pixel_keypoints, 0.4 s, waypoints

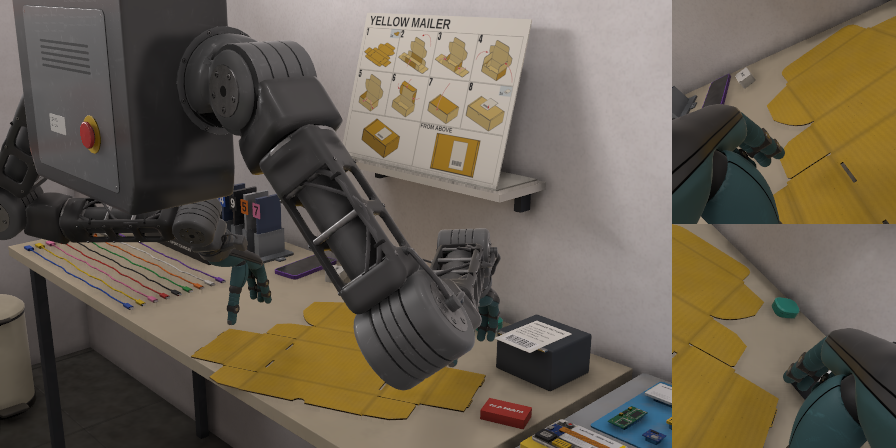R 209 197 1377, -5 95 31, 45 -26 86, 96, tips 15 -10 123, 21 103 125, 4 105 125, -12 105 122. L -159 152 1554, 7 96 26, -45 27 -85, 96, tips 15 11 123, 21 -103 125, 4 -105 125, -12 -105 122. Base. Camera 1440, -1 -96 -29

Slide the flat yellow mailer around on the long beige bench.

R622583522604703522624662522t500499500i500501499r500500500 L394535515384643515416610515t500499500i500499499m500500500r500500500 B500500500
